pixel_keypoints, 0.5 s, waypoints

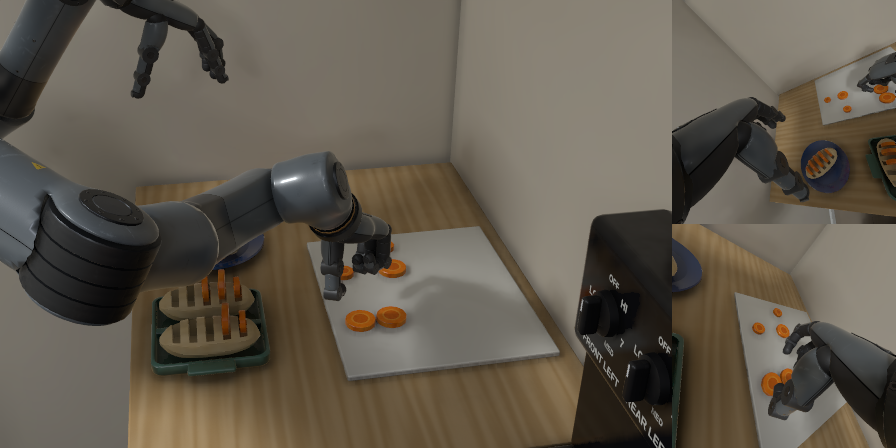R 22 79 1210, 4 88 48, 53 -43 73, 30, tips 17 15 108, 27 78 109, 6 44 75, -13 40 66. L -213 -196 1245, 0 87 50, -83 28 -48, 96, tips 17 13 122, 29 -106 123, 6 -107 125, -18 -107 121. Base. Camera 1637, 0 -87 -50

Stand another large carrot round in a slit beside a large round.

R578528504546640518566618513t500500500i500500500m500500500r500500500 L336155500 B500500500
